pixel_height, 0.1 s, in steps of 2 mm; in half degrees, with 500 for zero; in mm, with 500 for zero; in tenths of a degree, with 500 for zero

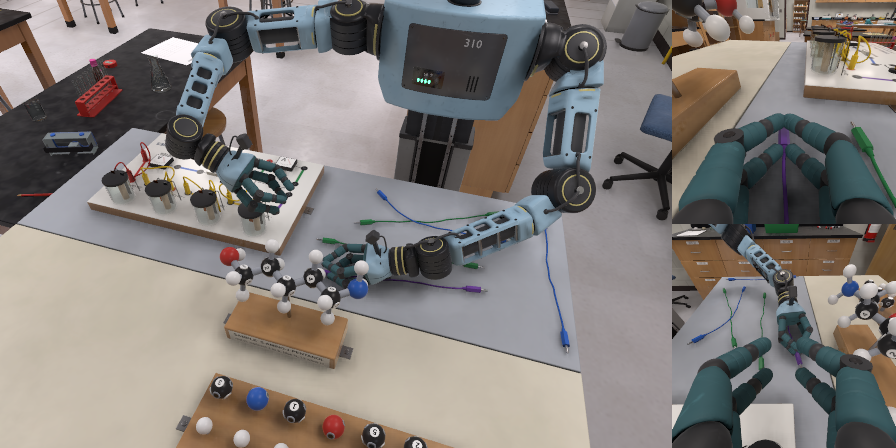R -105 565 647, 85 47 -26, -29 0 -96, 24, tips 19 -20 131, 19 20 131, -19 20 131, -19 -20 131. L 0 707 580, -94 31 13, 14 0 99, 0, tips 19 5 130, 19 -5 130, -19 -8 131, -19 9 131. Base. Camera 1585, 1 70 71, 100 -2 0

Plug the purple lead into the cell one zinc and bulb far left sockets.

R279196510500500500500m500500500r500500500 L332258449498508491501t500490495i500517491m500519491r500480490 B500500500
